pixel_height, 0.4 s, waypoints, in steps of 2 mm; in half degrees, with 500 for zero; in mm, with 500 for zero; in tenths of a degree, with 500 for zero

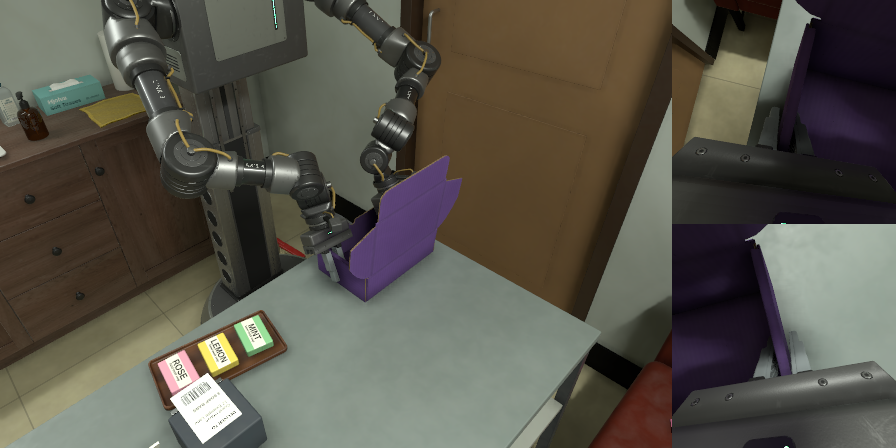R -31 798 845, 26 88 -40, -76 -7 -65, 16. L 149 799 1008, 38 88 -29, -71 7 -70, 15. Base. Camera 1609, -3 61 79, 100 5 0

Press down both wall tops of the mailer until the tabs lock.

R338277400499502502509 L407230400501500499506 B500500500
